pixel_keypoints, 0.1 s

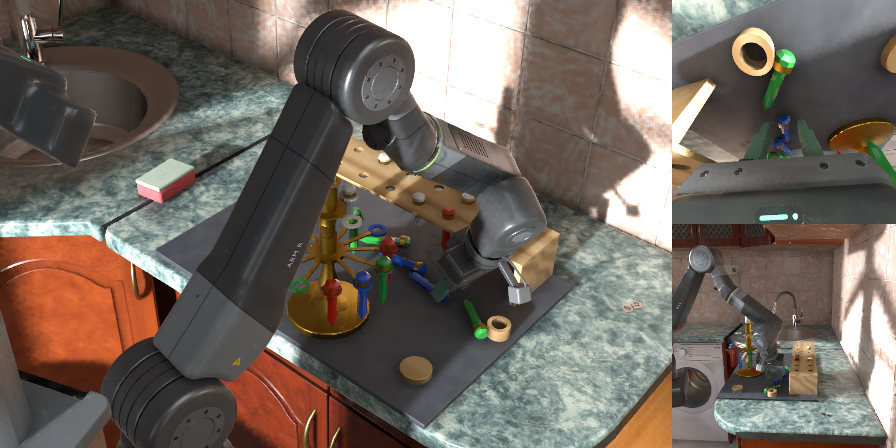R 178 98 1445, -27 49 83, -80 36 -48, 38. Base. Camera 996, 0 -80 -60

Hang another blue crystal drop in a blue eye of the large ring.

R639546511621589510594610511 B500500500
